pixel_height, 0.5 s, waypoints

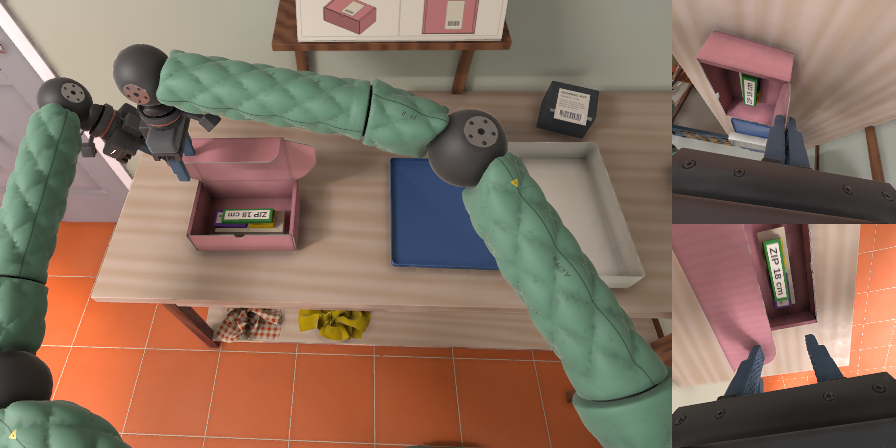R -313 623 521, -5 100 1, 2 1 -100, 52. L -385 689 597, 65 76 2, -2 0 100, 2. Base. Camera 856, -3 86 52, 100 3 0

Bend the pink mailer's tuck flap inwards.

R219136278502499528500 L169157166508500500498 B500500500
